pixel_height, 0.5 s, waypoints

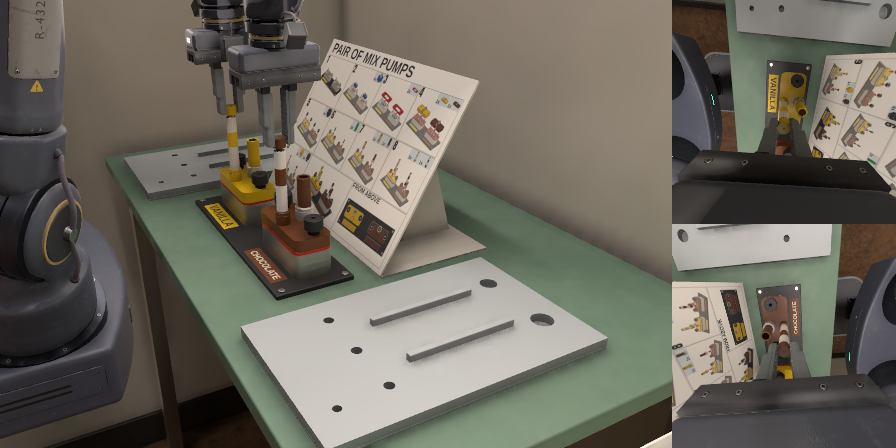R -81 256 835, 0 100 0, -88 0 -47, 17. L -174 258 1010, 0 100 0, 89 0 46, 17. Base. Camera 439, 0 42 91, 100 1 0

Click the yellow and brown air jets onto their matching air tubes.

R277140175500500500483 L229109173500500500483 B500500500
